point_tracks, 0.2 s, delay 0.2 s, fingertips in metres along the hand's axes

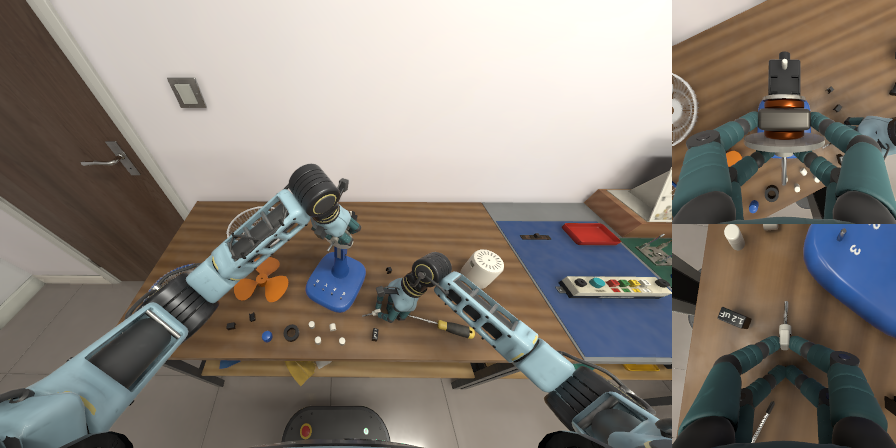R 146 255 659, -34 68 65, -17 -72 67, 6, tips 19 -10 131, 19 12 130, -19 7 131, -19 -4 131. L 5 22 579, 19 35 92, 88 34 -31, 46, tips 19 31 130, 19 -31 131, -19 -16 128, -19 17 128. Base. Head 0 47. Camera 680, 0 -68 -73
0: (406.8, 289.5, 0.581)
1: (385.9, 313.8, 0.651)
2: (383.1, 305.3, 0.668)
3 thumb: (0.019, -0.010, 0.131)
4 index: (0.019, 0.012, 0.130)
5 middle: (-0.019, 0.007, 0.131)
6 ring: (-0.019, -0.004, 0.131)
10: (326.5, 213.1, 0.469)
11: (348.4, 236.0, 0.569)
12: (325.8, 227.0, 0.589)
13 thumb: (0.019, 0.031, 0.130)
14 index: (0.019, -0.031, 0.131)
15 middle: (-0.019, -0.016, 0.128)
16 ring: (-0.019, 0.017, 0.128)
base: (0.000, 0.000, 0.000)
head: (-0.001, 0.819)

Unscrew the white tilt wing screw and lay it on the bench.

0: (406.6, 289.7, 0.581)
1: (385.8, 313.7, 0.651)
2: (383.2, 305.7, 0.667)
3 thumb: (0.019, -0.010, 0.130)
5 middle: (-0.019, 0.007, 0.130)
6 ring: (-0.019, -0.004, 0.130)
10: (326.2, 214.4, 0.470)
11: (345.8, 236.0, 0.571)
12: (327.9, 228.8, 0.588)
13 thumb: (0.019, 0.029, 0.130)
14 index: (0.018, -0.026, 0.130)
15 middle: (-0.019, -0.015, 0.127)
16 ring: (-0.019, 0.015, 0.128)
